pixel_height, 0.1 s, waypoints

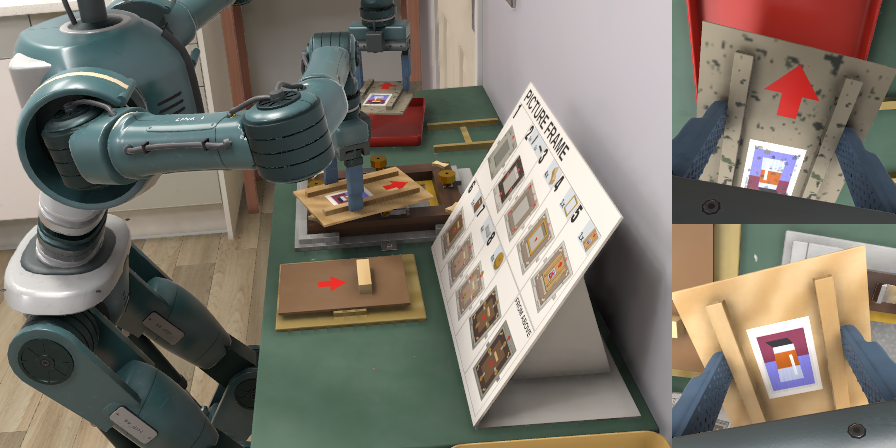R -33 568 1177, -1 100 0, -39 0 92, 82. L 48 567 1640, 1 100 0, 96 -1 -27, 82. Base. Camera 662, -4 47 88, 100 8 0

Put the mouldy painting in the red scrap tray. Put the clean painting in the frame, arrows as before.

R351172094500525500492 L381082086500486500493 B501500500
